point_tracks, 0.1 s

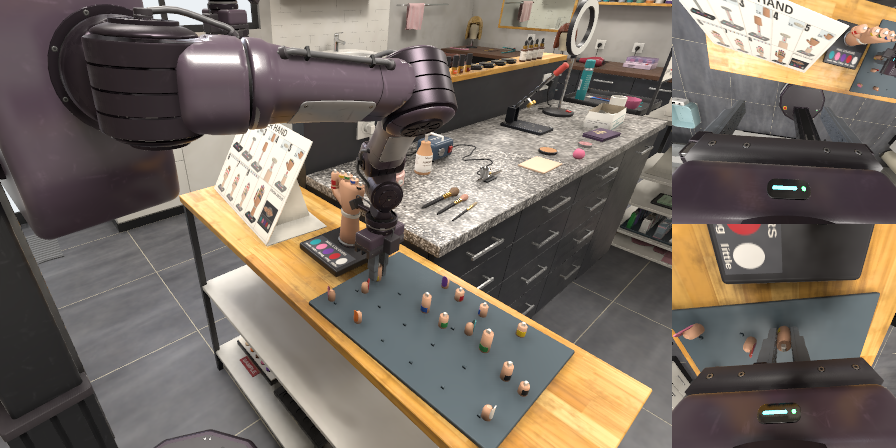R 96 112 931, -1 86 50, 75 -33 57, 18. L -244 -359 924, -1 86 50, 71 36 -61, 110. Base. Camera 1437, 1 -86 -51
0: (379.7, 226.9, 0.871)
1: (370.7, 274.6, 0.920)
2: (382.0, 268.1, 0.942)
10: (222.5, 8.5, 0.864)
11: (245.5, 71.1, 0.885)
12: (214.6, 64.0, 0.964)
base: (0.000, 0.000, 0.000)

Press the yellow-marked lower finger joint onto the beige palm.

0: (380.1, 223.3, 0.866)
1: (373.8, 269.8, 0.921)
2: (379.8, 266.4, 0.933)
10: (222.5, 8.5, 0.864)
11: (245.6, 71.2, 0.885)
12: (214.7, 64.0, 0.964)
